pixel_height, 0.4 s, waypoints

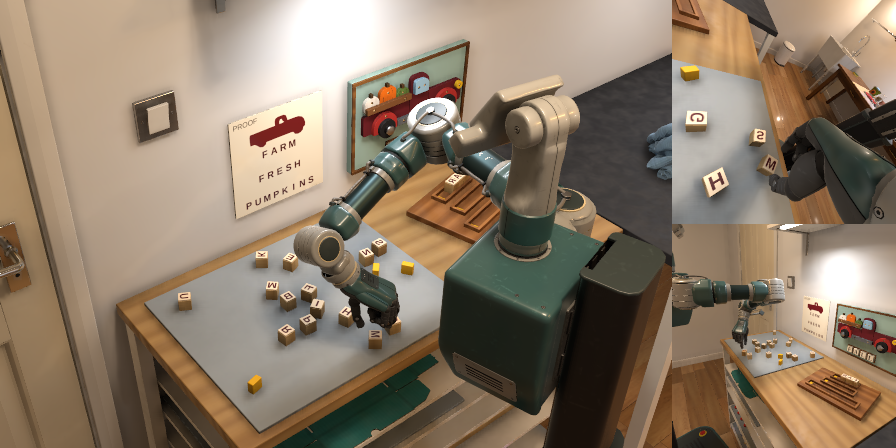R 76 1148 1221, 0 100 1, 100 0 -3, 23, tips 15 20 124, 15 73 125, 6 43 74, -10 40 66, -21 39 59. Base. Camera 1220, 0 60 80, 100 0 0

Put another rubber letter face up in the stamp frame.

R374328051499500500501t500500500i500500500m500500500r500500500l500500500 B500500500
